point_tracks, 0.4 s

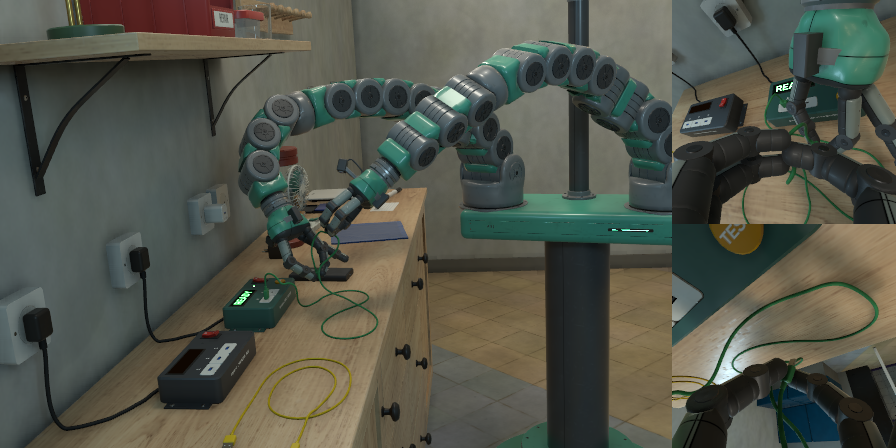R -43 99 1432, 49 84 -23, 70 -22 68, 45, tips 0 -6 143, 12 103 128, -12 8 145. L -20 14 1400, -71 70 -7, 16 25 95, 0, tips 0 7 130, 12 -3 130, -12 -2 132. Camera 1279, -8 -97 -22
0: (284.9, 222.1, 1.460)
1: (301.6, 277.4, 1.410)
2: (325.1, 268.7, 1.454)
3: (0.000, -0.006, 0.143)
4: (0.012, 0.103, 0.128)
5: (-0.012, 0.008, 0.145)
10: (368.3, 187.1, 1.409)
11: (325.5, 231.7, 1.410)
12: (323.7, 229.2, 1.391)
13: (0.000, 0.007, 0.130)
14: (0.012, -0.003, 0.130)
15: (-0.012, -0.002, 0.132)

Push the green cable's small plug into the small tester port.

0: (280.5, 220.6, 1.466)
1: (292.1, 275.7, 1.410)
2: (317.3, 269.4, 1.452)
3: (0.000, -0.010, 0.146)
4: (0.012, 0.103, 0.129)
5: (-0.012, 0.003, 0.145)
10: (366.2, 191.1, 1.406)
11: (323.1, 235.6, 1.410)
12: (321.1, 233.1, 1.391)
13: (0.000, 0.005, 0.128)
14: (0.012, -0.002, 0.129)
15: (-0.012, 0.002, 0.129)
